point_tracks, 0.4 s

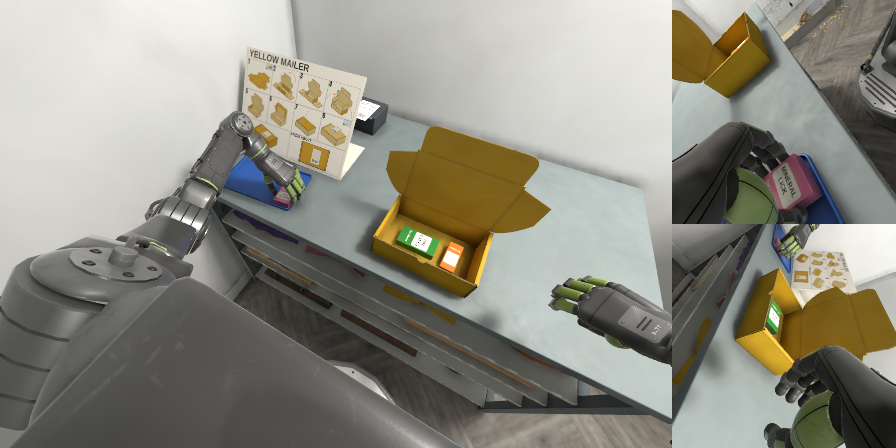R 425 161 469, 24 21 95, -72 -62 32, 30, tips 14 24 124, 21 69 125, 4 69 125, -13 70 122, -27 72 109. L -155 -84 777, 2 54 84, -90 -35 25, 46, tips 15 -18 124, 21 -79 125, 4 -78 126, -13 -77 122, -28 -90 109. Base. Head 29 54. Camera 607, 0 -58 -81
0: (625.8, 323.0, 0.355)
1: (585.2, 323.0, 0.461)
2: (557.2, 302.5, 0.477)
3: (0.014, 0.024, 0.124)
4: (0.021, 0.069, 0.125)
5: (0.004, 0.069, 0.125)
6: (-0.013, 0.070, 0.122)
7: (-0.027, 0.072, 0.109)
10: (274.6, 165.8, 0.676)
11: (273.9, 191.5, 0.785)
12: (292.8, 198.6, 0.769)
13: (0.015, -0.018, 0.124)
14: (0.021, -0.079, 0.125)
15: (0.004, -0.078, 0.126)
16: (-0.013, -0.077, 0.122)
17: (-0.028, -0.090, 0.109)
base: (0.000, 0.000, 0.000)
head: (0.511, 0.946)

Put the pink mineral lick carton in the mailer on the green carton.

0: (625.5, 322.8, 0.355)
1: (584.9, 322.8, 0.461)
2: (557.1, 302.4, 0.477)
10: (274.9, 154.9, 0.645)
11: (276.2, 184.1, 0.752)
12: (291.5, 189.7, 0.739)
13: (0.016, -0.028, 0.122)
14: (0.021, -0.075, 0.125)
15: (0.004, -0.074, 0.125)
16: (-0.013, -0.074, 0.121)
head: (0.509, 0.946)
